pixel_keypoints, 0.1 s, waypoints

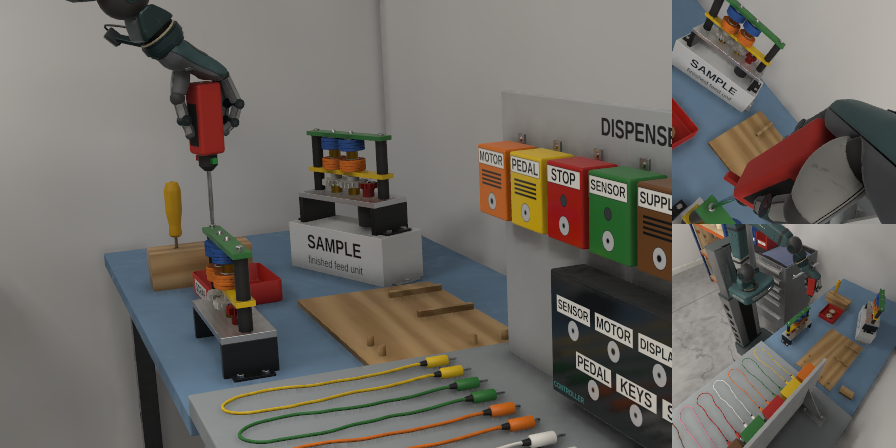R -196 -145 1616, 7 97 22, 86 -17 49, 36, tips 15 22 124, 21 72 125, 5 74 125. Base. Camera 1320, -6 -98 -20

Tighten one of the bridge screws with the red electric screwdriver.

R365245501359367503384362499t503536487i499474491m500485495 B500500500
